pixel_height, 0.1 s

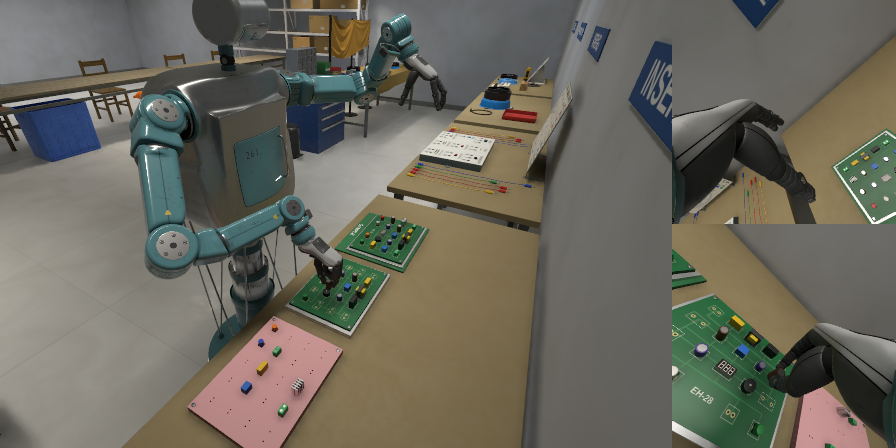R -12 608 679, 3 100 -2, 86 -3 -50, 4, tips 15 33 124, 16 58 126, 7 45 63. L 261 233 1069, 0 100 0, -88 0 48, 96, tips 15 12 123, 21 -106 124, 4 -106 125. Base. Camera 682, 1 53 85, 100 -1 0

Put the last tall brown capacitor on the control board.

R336268074500500500496t501515495i502486495m500500500 L419103448500500500500 B500500500
